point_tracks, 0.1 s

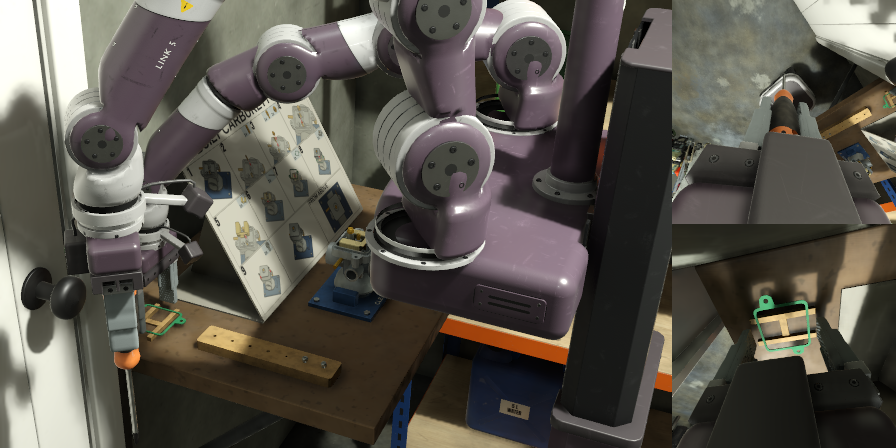R -284 132 1456, -2 88 48, 39 -44 81, 80. L -223 108 981, -2 88 48, -24 -47 85, 32. Base. Camera 852, 3 -88 -48
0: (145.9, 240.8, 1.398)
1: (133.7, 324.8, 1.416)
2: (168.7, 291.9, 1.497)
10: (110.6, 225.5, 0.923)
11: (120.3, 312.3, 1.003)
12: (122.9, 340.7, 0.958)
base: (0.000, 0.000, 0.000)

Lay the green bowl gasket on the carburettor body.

0: (146.9, 245.8, 1.403)
1: (134.9, 328.8, 1.422)
2: (168.9, 296.8, 1.500)
10: (110.6, 225.3, 0.923)
11: (120.5, 314.6, 0.999)
12: (122.7, 337.9, 0.962)
